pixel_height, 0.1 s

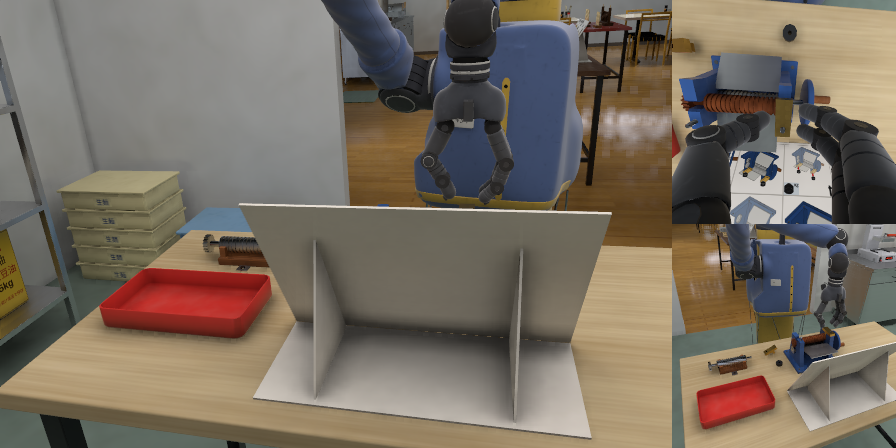R 198 310 883, 0 100 -1, 97 0 -25, 36, tips 0 -30 176, 15 29 178, -15 29 178. Camera 492, -3 38 93, 100 7 0

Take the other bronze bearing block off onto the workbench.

R466192175500500500501t500499500i500499500m500499500
